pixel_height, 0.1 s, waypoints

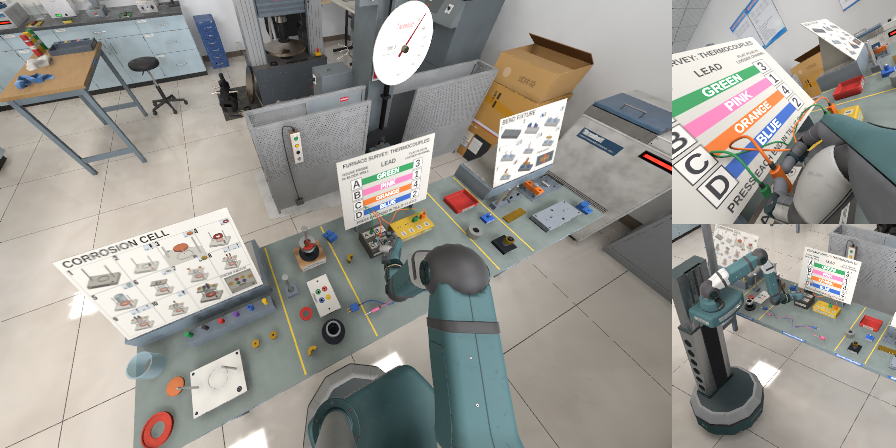R 166 738 464, -57 30 77, 80 -1 60, 2, tips 18 33 107, 19 56 108, 6 45 62. Base. Head 65 55. Camera 848, 0 82 57, 100 0 0

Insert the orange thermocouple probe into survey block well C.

R378236100500500500498t502512493i502490494m500500500 B500500500 E498500
